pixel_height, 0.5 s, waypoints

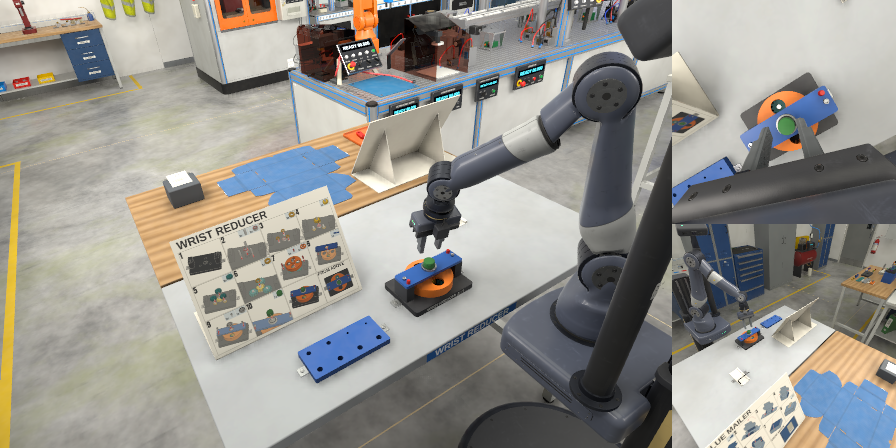R 184 693 900, -6 97 24, 96 -1 28, 37. Base. Camera 834, -4 56 83, 100 8 0

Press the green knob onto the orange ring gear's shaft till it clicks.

R429231186500500500523
